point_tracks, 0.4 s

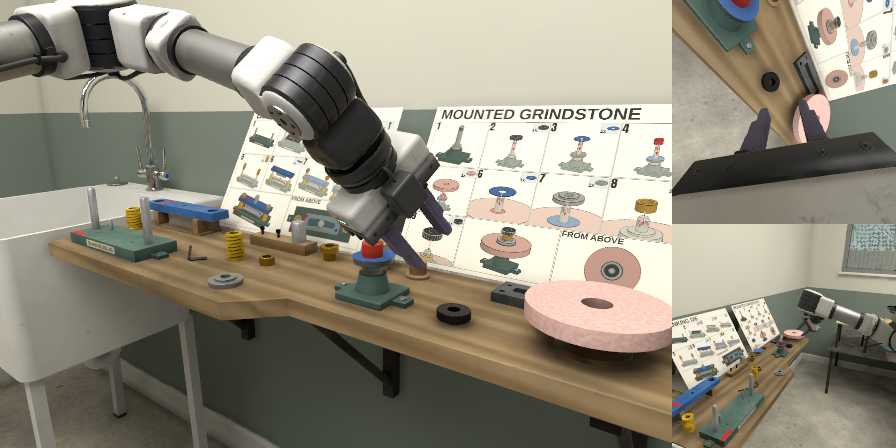R 102 20 567, 57 61 56, 64 -75 17, 40. Base. Camera 277, -2 -97 -23
0: (369.5, 169.9, 0.500)
1: (409.2, 261.0, 0.562)
2: (441.6, 220.5, 0.572)
base: (0.000, 0.000, 0.000)

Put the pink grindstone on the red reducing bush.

0: (393.8, 231.4, 0.458)
1: (453.1, 294.2, 0.532)
2: (476.0, 242.2, 0.534)
